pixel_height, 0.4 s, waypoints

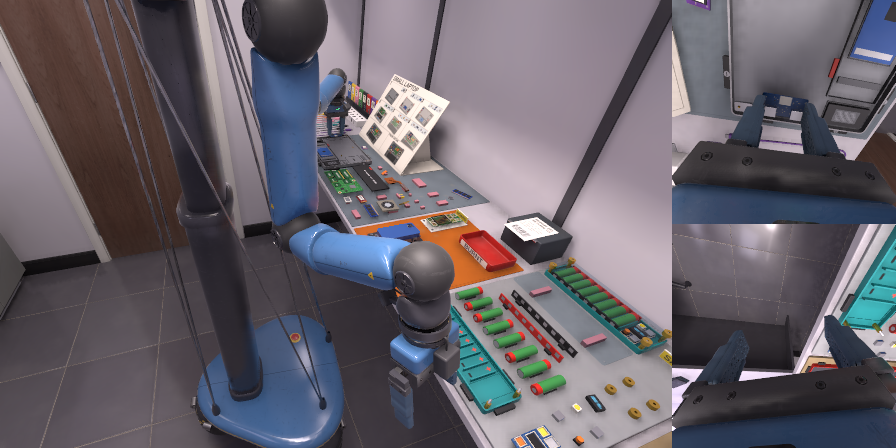R 155 513 270, 16 97 -20, 78 0 63, 94. L 15 556 1461, 0 100 -1, -95 0 -32, 45. Base. Camera 602, 2 59 81, 100 -3 0

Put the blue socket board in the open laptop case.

R426393088 L334132035501500500497 B500500500
